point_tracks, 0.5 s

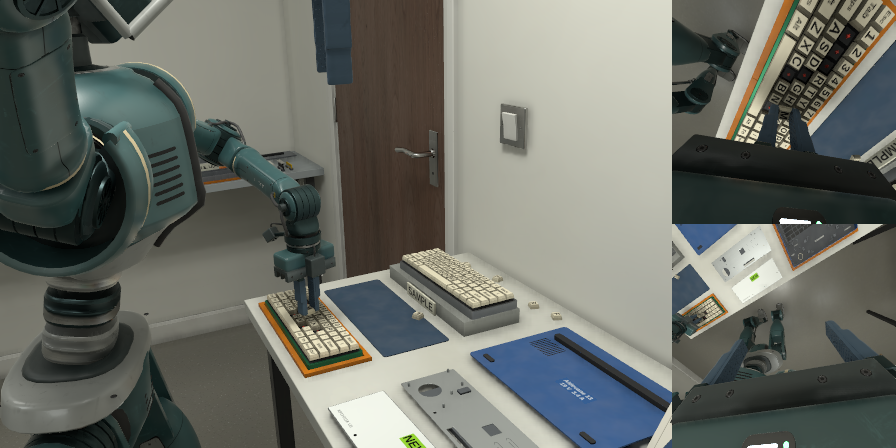R -3 -147 584, 6 95 32, 10 31 -94, 110. L -53 159 1231, 6 94 32, 79 -24 57, 17. Base. Camera 599, -6 -95 -32
0: (322.7, -80.2, 0.546)
1: (325.4, 58.3, 0.646)
2: (339.0, 69.2, 0.523)
10: (302.8, 247.2, 1.192)
11: (315.1, 302.1, 1.241)
12: (299.7, 308.1, 1.220)
base: (0.000, 0.000, 0.000)

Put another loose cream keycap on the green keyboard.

0: (322.7, -79.9, 0.546)
1: (325.4, 58.6, 0.646)
2: (339.0, 69.5, 0.523)
10: (296.5, 256.3, 1.178)
11: (308.6, 313.0, 1.221)
12: (294.4, 316.3, 1.211)
